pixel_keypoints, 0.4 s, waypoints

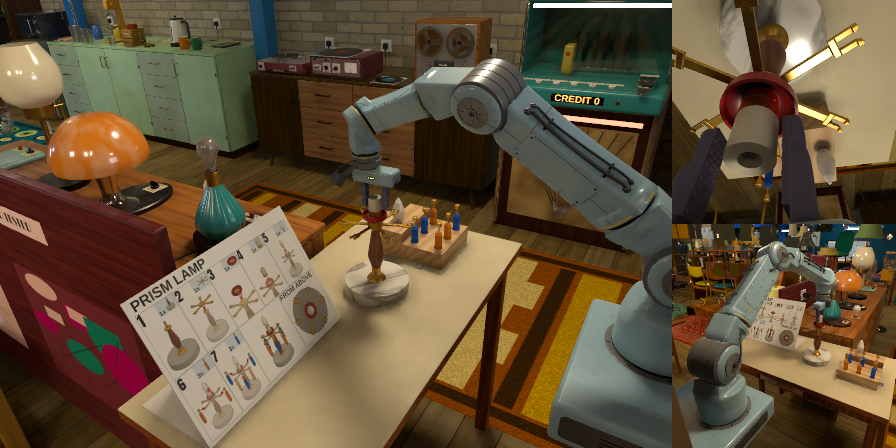R 75 -56 1190, 7 88 47, -83 -21 52, 42. Camera 760, -6 -88 -47

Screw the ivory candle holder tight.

R528396489542465507518471471
